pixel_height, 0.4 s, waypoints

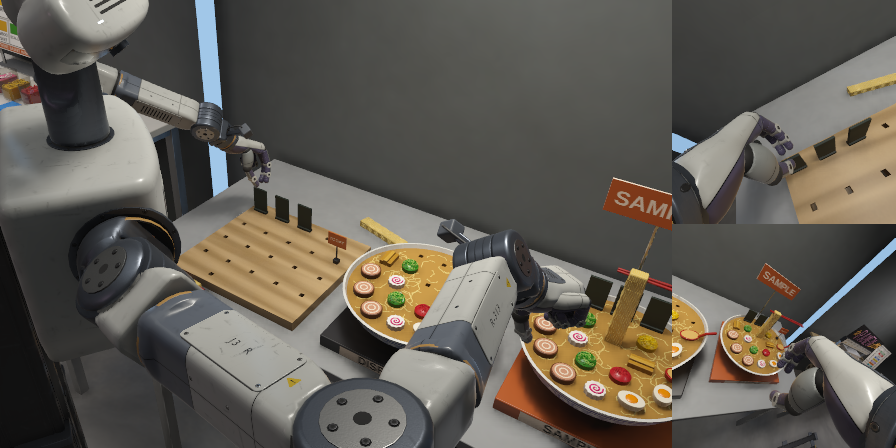R 308 577 614, 18 98 11, 85 -21 49, 35, tips 15 22 125, 24 71 125, 7 71 125, -10 40 66, -22 39 60. L -171 785 1353, 21 97 -13, -55 1 -83, 13, tips 15 -33 124, 24 -61 126, 6 -60 126, -10 -40 66, -21 -39 60. Base. Camera 888, 2 56 83, 100 -3 0

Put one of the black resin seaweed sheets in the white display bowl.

R540324311500500500501t500500500i500499500m500500500r500500500l500500500 L256184082500499500500t500500500i500500500m500500500r500500501l500500500 B500500500
